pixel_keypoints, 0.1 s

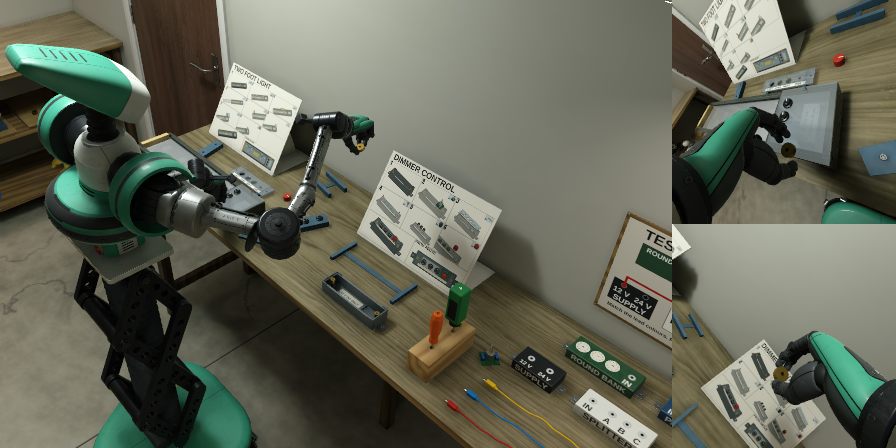R 64 -217 1790, 26 61 75, 43 -77 47, 18, tips 15 29 124, 23 62 125, 7 63 125, -10 43 56, -22 42 51. L -388 -67 2126, -1 78 62, -16 62 -77, 37, tips 15 -21 124, 24 -73 125, 7 -72 125, -10 -40 66, -22 -39 59. Base. Camera 2232, 2 -78 -62

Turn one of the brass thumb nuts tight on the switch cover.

R511335500520387502524378498t500508498i500496499m499496499r500500501l500500500 L379425501380476503384463499t500497500i500503500m500504500r500500500l500500499 B500500500
